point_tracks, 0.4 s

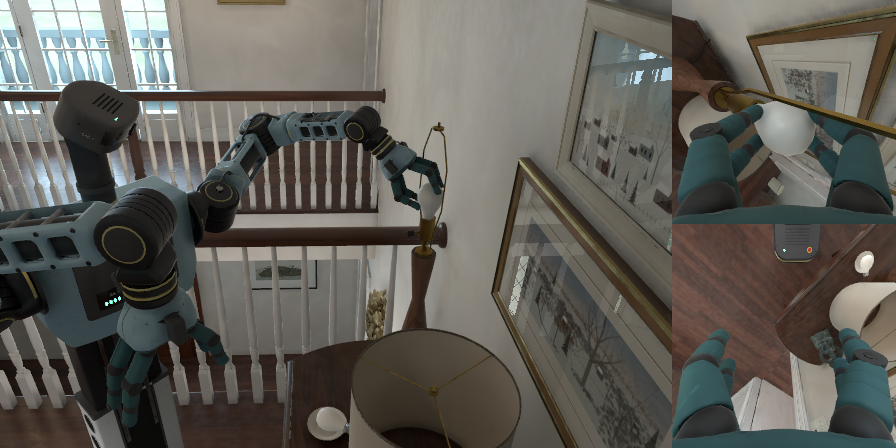R -210 194 646, -1 86 51, 68 -37 64, 112, tips 19 -66 131, 19 66 131, -19 66 131, -19 -66 131. L 212 -69 1187, 69 72 10, 62 -52 -59, 43, tips 19 30 131, 19 -29 131, -19 -30 131, -19 33 131. Camera 1973, 1 -86 -51
0: (153.2, 301.9, 0.585)
1: (120.1, 407.0, 0.604)
2: (212.5, 348.7, 0.688)
3: (0.019, -0.066, 0.131)
4: (0.019, 0.066, 0.131)
5: (-0.019, 0.066, 0.131)
6: (-0.019, -0.066, 0.131)
10: (391.2, 155.6, 1.176)
11: (436.3, 185.6, 1.169)
12: (416.5, 200.6, 1.206)
13: (0.019, 0.030, 0.131)
14: (0.019, -0.029, 0.131)
15: (-0.019, -0.030, 0.131)
16: (-0.019, 0.033, 0.131)

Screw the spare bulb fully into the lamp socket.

0: (154.3, 302.1, 0.585)
1: (121.2, 407.1, 0.605)
2: (213.5, 348.8, 0.688)
10: (392.5, 155.8, 1.180)
11: (436.8, 186.5, 1.169)
12: (417.8, 201.0, 1.207)
13: (0.019, 0.031, 0.131)
16: (-0.019, 0.031, 0.131)
